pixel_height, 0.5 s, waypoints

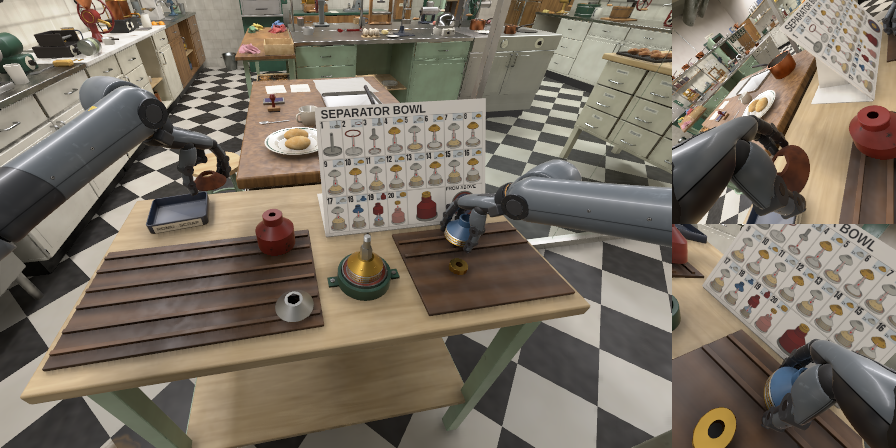R 284 459 511, -10 99 -3, -36 -1 93, 66, tips 20 11 126, 27 87 126, 6 100 125, -16 84 121. L -283 345 570, 1 100 1, -48 1 -88, 67, tips 17 -4 123, 27 -88 125, 6 -88 125, -13 -40 64. Base. Head 3 40. Camera 493, 0 64 77, 100 0 0

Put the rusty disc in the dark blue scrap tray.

R458234036500500500485t500510500i499497500m500500500r500496500 L172176126501485501497t500497500i500502500m500501500r500500500 E499500
